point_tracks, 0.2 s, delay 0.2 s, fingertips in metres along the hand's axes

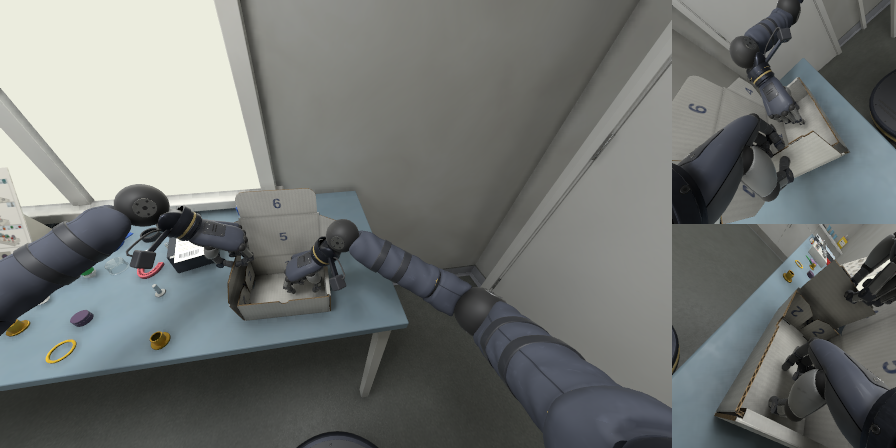R -89 180 613, 0 71 70, -100 5 -6, 28, tips 14 16 124, 15 74 125, 6 44 73, -10 40 65, -21 39 58. L -234 99 536, -3 69 72, -98 13 -17, 0, tips 17 -36 107, 20 -50 107, 7 -45 63, -10 -43 56, -22 -41 51. Base. Camera 551, 0 -76 -65
0: (297.3, 263.2, 0.529)
1: (311.2, 288.2, 0.614)
2: (293.4, 289.4, 0.611)
3 thumb: (0.014, 0.016, 0.124)
4 index: (0.015, 0.074, 0.125)
5 middle: (0.006, 0.044, 0.073)
6 ring: (-0.010, 0.040, 0.065)
7 little: (-0.021, 0.039, 0.058)
10: (219.8, 231.2, 0.449)
11: (232.6, 265.2, 0.534)
12: (241.4, 263.8, 0.537)
13 thumb: (0.017, -0.036, 0.107)
14 index: (0.020, -0.050, 0.107)
15 middle: (0.007, -0.045, 0.063)
16 ring: (-0.010, -0.043, 0.056)
17 little: (-0.022, -0.041, 0.051)
base: (0.000, 0.000, 0.000)

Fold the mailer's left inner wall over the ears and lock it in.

0: (298.3, 266.4, 0.539)
1: (313.0, 290.7, 0.624)
2: (295.1, 292.2, 0.621)
3 thumb: (0.015, 0.016, 0.124)
4 index: (0.015, 0.077, 0.125)
6 ring: (-0.010, 0.041, 0.064)
10: (220.0, 231.1, 0.451)
11: (226.8, 266.1, 0.534)
12: (247.6, 262.8, 0.542)
13 thumb: (0.013, -0.009, 0.126)
14 index: (0.014, -0.089, 0.127)
15 middle: (0.007, -0.043, 0.070)
16 ring: (-0.010, -0.041, 0.060)
17 little: (-0.022, -0.041, 0.053)
